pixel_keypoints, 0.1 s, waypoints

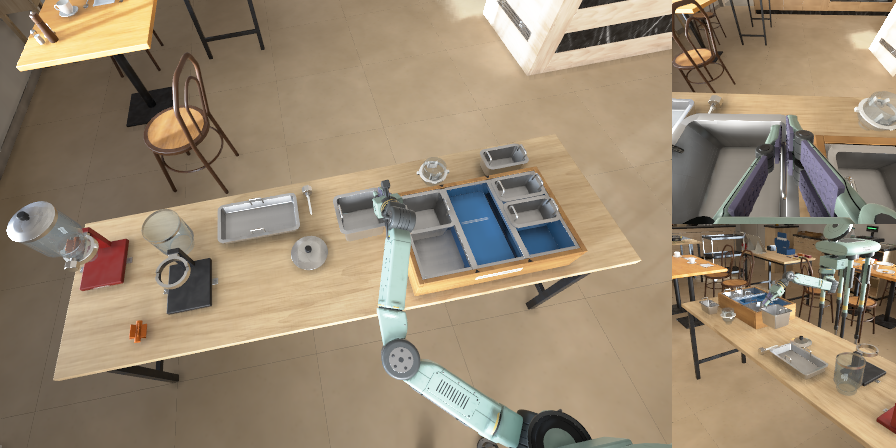R 148 -102 1183, -13 -37 92, 97 -22 5, 5. Base. Camera 1194, -7 -48 -87

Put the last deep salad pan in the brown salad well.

R562462442549446447554444447 B500500500
